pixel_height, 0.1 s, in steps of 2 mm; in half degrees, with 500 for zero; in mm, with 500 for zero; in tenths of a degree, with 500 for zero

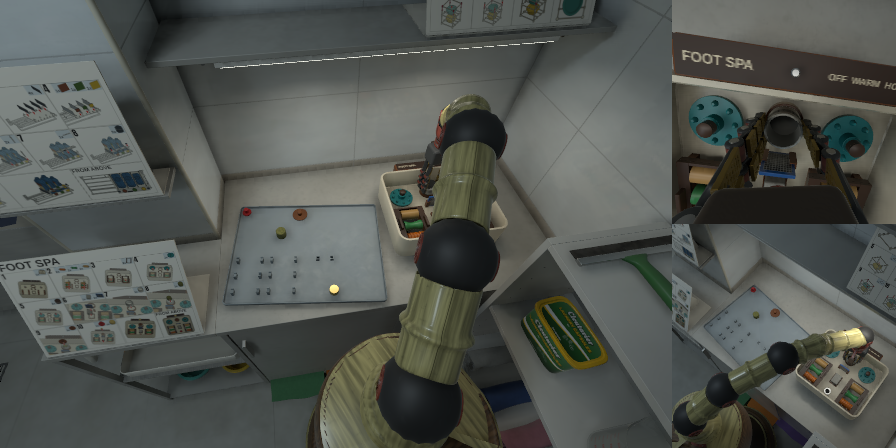R 343 842 797, -1 100 0, 94 1 33, 49. Base. Camera 1738, 0 81 59, 100 0 0

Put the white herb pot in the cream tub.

R429184446500500500492
